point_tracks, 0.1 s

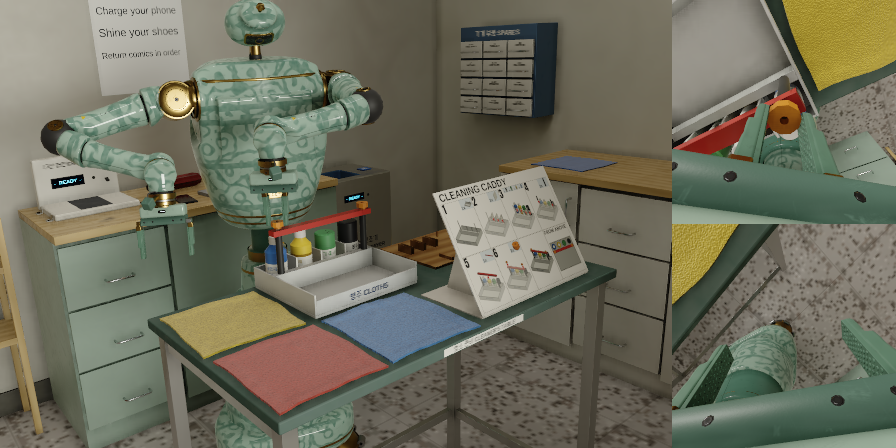R -431 72 1631, 7 99 11, -99 8 -7, 110. L -144 -9 1561, 5 96 27, -100 4 7, 31. Base. Camera 610, -5 -96 -27
0: (162.1, 204.6, 1.617)
1: (192.4, 249.3, 1.635)
2: (140.9, 253.3, 1.626)
10: (272.3, 170.9, 1.529)
11: (266.0, 219.5, 1.563)
12: (286.4, 218.7, 1.559)
base: (0.000, 0.000, 0.000)

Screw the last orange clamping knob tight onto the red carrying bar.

0: (162.1, 204.7, 1.617)
1: (192.4, 249.3, 1.635)
2: (140.9, 253.3, 1.626)
10: (272.7, 171.5, 1.529)
11: (267.9, 219.7, 1.565)
12: (285.3, 219.7, 1.556)
